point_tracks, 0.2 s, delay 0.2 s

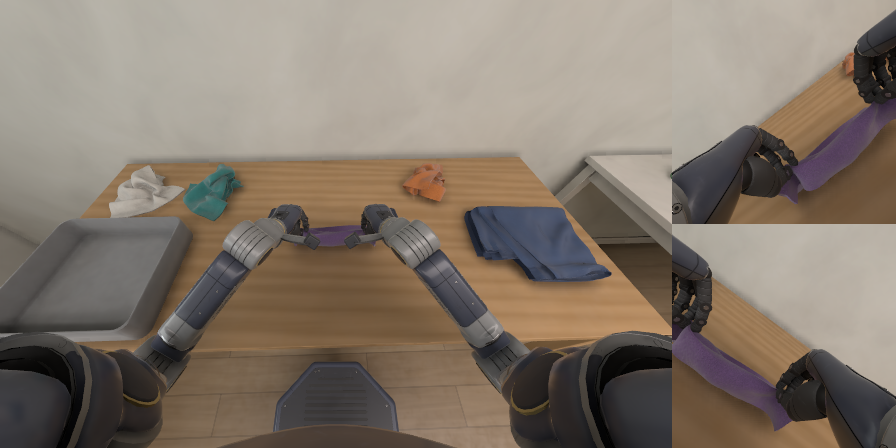R 86 18 629, -12 41 90, -11 -91 40, 0, tips 17 48 121, 20 61 126, 3 55 125, -12 50 122, -27 51 109. L -100 19 629, 12 41 90, -12 91 -40, 0, tips 16 -47 122, 29 -54 125, 4 -56 125, -12 -49 122, -28 -51 109. Base. Head 0 52. Camera 1427, 0 -62 -79
0: (378.1, 209.6, 0.521)
1: (366.2, 232.9, 0.625)
2: (365.0, 226.3, 0.633)
3: (0.017, 0.048, 0.121)
4: (0.020, 0.061, 0.126)
5: (0.003, 0.055, 0.125)
6: (-0.012, 0.050, 0.122)
7: (-0.027, 0.051, 0.109)
10: (285.7, 210.1, 0.520)
11: (298.6, 233.1, 0.625)
12: (299.9, 226.5, 0.632)
13: (0.016, -0.047, 0.122)
14: (0.029, -0.054, 0.125)
15: (0.004, -0.056, 0.125)
16: (-0.012, -0.049, 0.122)
17: (-0.028, -0.051, 0.109)
base: (0.000, 0.000, 0.000)
head: (-0.002, 0.902)

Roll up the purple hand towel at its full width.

0: (378.5, 208.7, 0.516)
1: (366.4, 232.0, 0.620)
2: (365.2, 225.4, 0.628)
3: (0.020, 0.074, 0.106)
4: (0.020, 0.036, 0.116)
5: (0.005, 0.045, 0.120)
10: (285.1, 208.6, 0.514)
11: (298.2, 232.0, 0.619)
12: (299.5, 225.4, 0.627)
13: (0.020, -0.075, 0.106)
14: (0.019, -0.036, 0.117)
15: (0.005, -0.044, 0.119)
17: (-0.027, -0.051, 0.109)
head: (0.000, 0.902)
